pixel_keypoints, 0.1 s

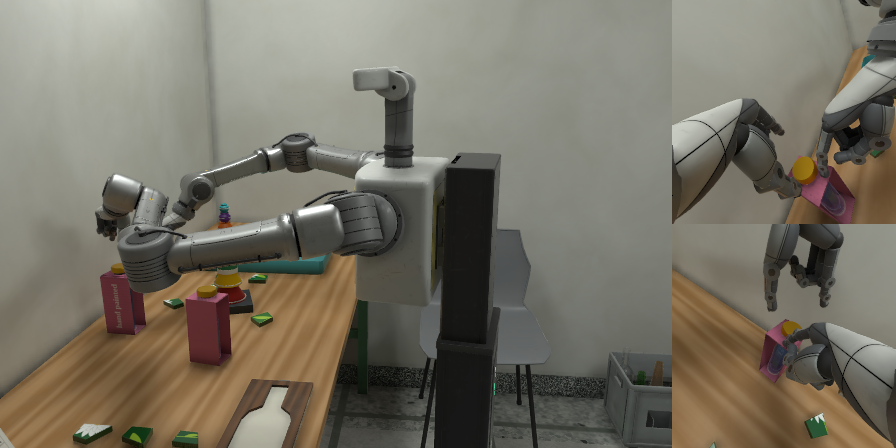R -468 115 1708, 7 100 -3, -99 7 -9, 0, tips 27 85 102, 31 119 131, 5 44 70, -11 40 64. L -568 51 1659, -9 87 49, 60 44 -67, 55, tips 11 -2 134, 17 -98 138, 7 -47 81, -10 -43 72. Base. Camera 1494, -1 -97 -26

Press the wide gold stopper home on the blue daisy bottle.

R323497500330562500322564500t500500500i500499501m500500499r500500500 L279471509288542505279527503t502491500i500500498m500500500r500500500 B500500500
